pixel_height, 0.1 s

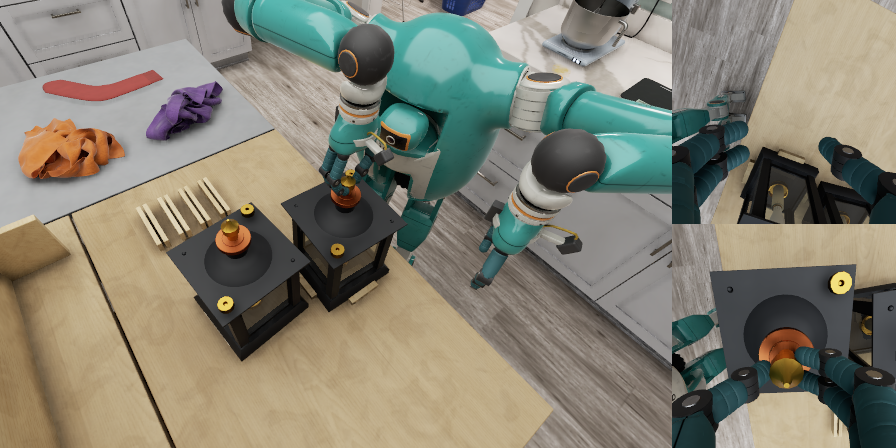R 55 472 448, 0 100 0, -80 0 -60, 18, tips 0 -18 144, 12 17 145, -12 17 146. L 282 503 301, 0 100 0, -53 0 -85, 59, tips 0 38 145, 12 -38 147, -12 -37 147. Base. Camera 770, 5 80 59, 100 -7 0

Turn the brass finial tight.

R348180299500558500485t500525488i500481493m500479491 L484264267500500500501t500501500i500499500m500500500
